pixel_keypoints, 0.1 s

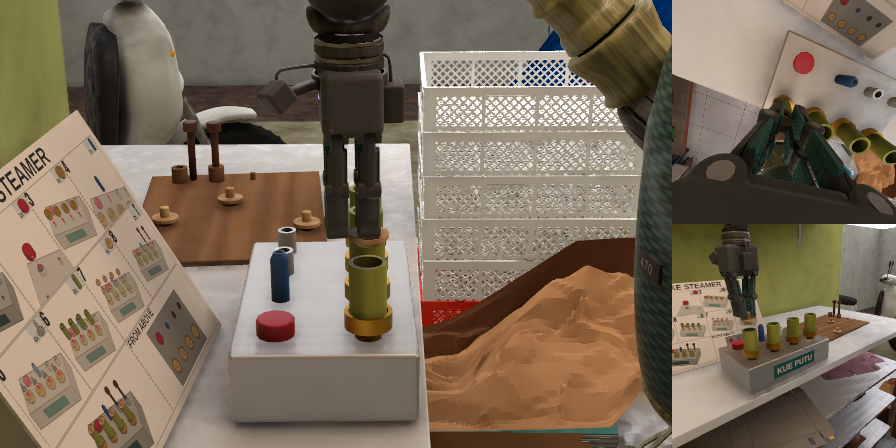R 15 -8 1074, 2 93 36, -6 -35 93, 12. Camera 581, -2 -94 -35

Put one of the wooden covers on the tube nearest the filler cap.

R512312502515501504513485500
